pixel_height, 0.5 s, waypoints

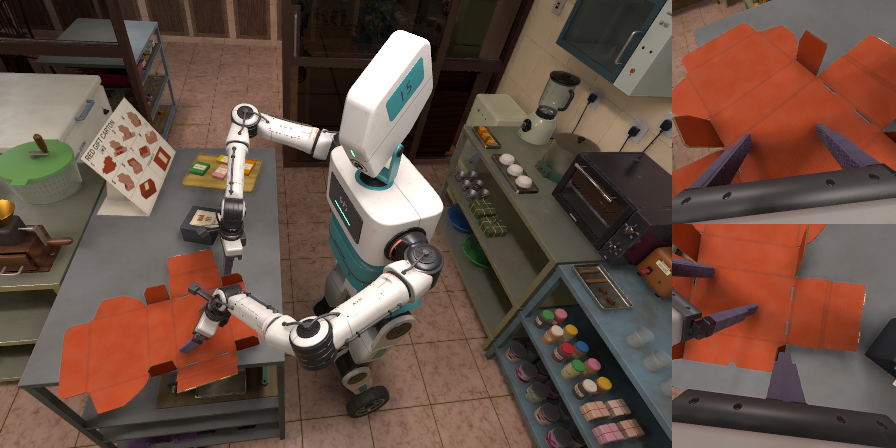R -259 996 731, -16 98 -9, -37 3 93, 0. L -325 1054 553, -52 85 10, 18 0 98, 119. Base. Camera 1073, 7 71 70, 100 -9 0

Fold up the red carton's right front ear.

R230292024478500490501 L196331001500500497501 B500500500
